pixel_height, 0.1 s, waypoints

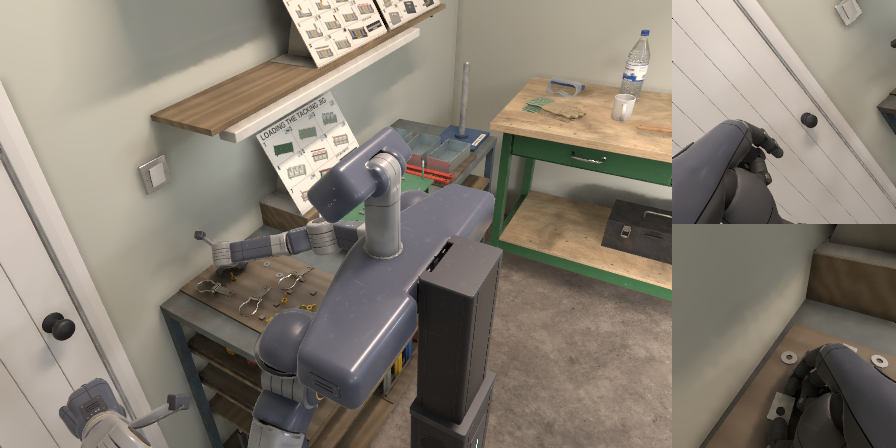R -436 1032 1285, -47 85 24, 46 0 89, 14, tips 18 25 107, 18 66 108, 6 44 72, -10 40 64, -21 39 58. L -443 727 526, -31 88 36, 57 48 -66, 51, tips 15 -2 124, 14 -92 125, 6 -44 74, -10 -40 66, -21 -39 59. Base. Camera 1038, -4 57 82, 100 7 0

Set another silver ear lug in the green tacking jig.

R225265007500500500486t500506497i501492496m500500499r500500498l501499499 L106413311t500500500m500500500r500500499l500499500 B500500500
